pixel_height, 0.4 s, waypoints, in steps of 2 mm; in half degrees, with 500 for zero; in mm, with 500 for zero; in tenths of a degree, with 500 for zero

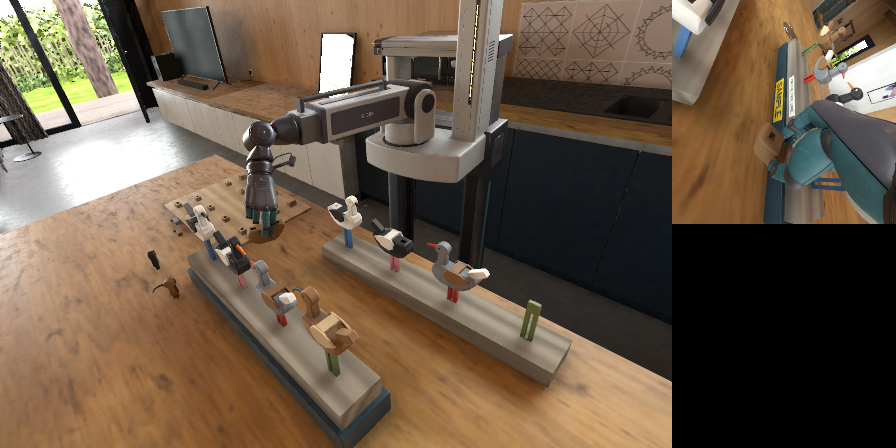R -234 498 773, -25 97 -7, 28 0 -96, 26, tips 15 25 122, 24 65 123, 7 66 123, -8 28 65, -17 31 57. Base. Camera 1541, -6 54 84, 99 11 0

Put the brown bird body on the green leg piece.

R295239539499526500485t502513497i499493499m500496499r500500499l501500502 B500500500
